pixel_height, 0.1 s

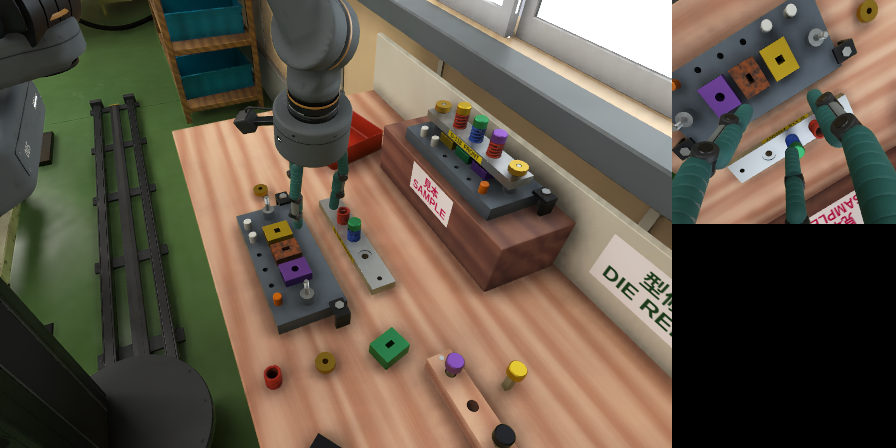R -40 457 509, -7 98 19, -58 -19 79, 66. Base. Camera 580, 1 70 71, 100 -1 0

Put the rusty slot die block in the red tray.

R285216102510520511500 B500500500
